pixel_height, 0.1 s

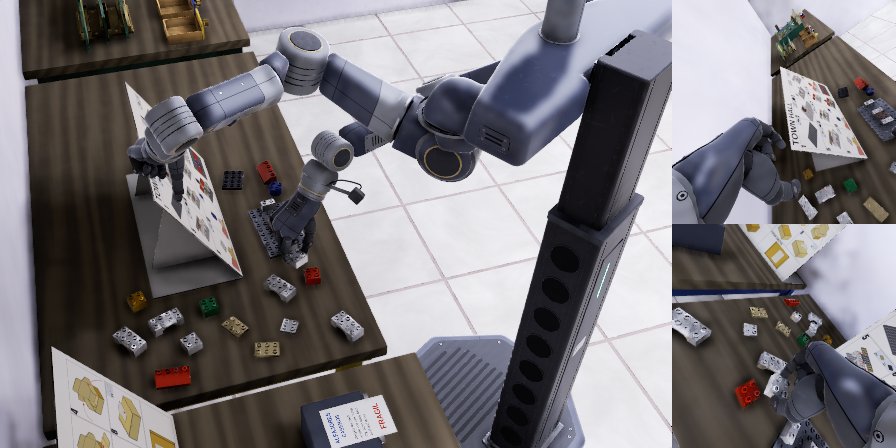R -68 1178 1146, 0 100 0, -73 -1 -68, 15, tips 15 25 124, 15 66 125, 7 44 66, -10 40 59, -21 40 53. L -283 901 1049, -1 100 2, 54 2 -84, 34, tips 15 -13 124, 15 -80 125, 6 -43 74, -10 -41 66, -22 -39 59. Base. Camera 1243, 1 69 73, 100 -1 0

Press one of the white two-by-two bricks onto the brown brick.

R287232072500517500485t501518495i502482494m500500497r500501498l500501498 L153207309500497501500t500500500i500500500m500500500r500500499l500500500 B500500500
